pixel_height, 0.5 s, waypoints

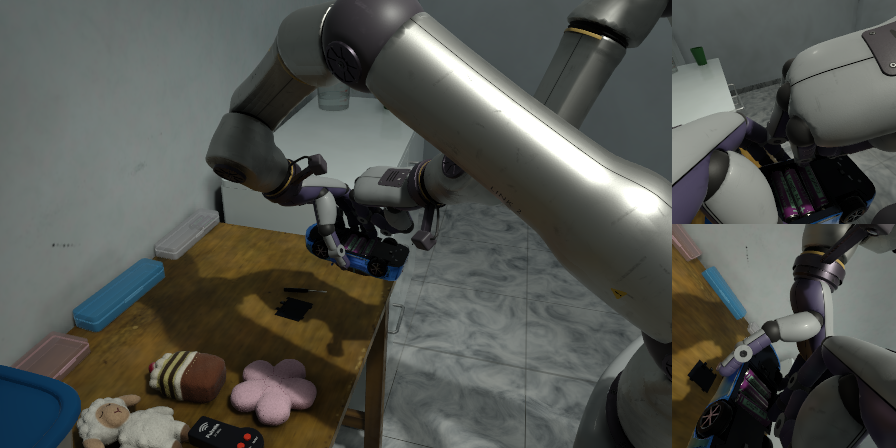R 60 415 760, 0 86 51, -84 -27 47, 0, tips 23 48 88, 22 52 137, 5 36 99, -11 30 88. L 25 440 753, 43 89 -17, -38 1 -92, 66, tips 18 -6 137, 26 -89 138, 6 -89 138, -15 -87 134. Camera 612, 0 47 88, 100 0 0

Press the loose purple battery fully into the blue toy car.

R373232191t500500500i500500500m500500500r500500500 L352244172500499499485t502467496i499517498m500510498r499503500
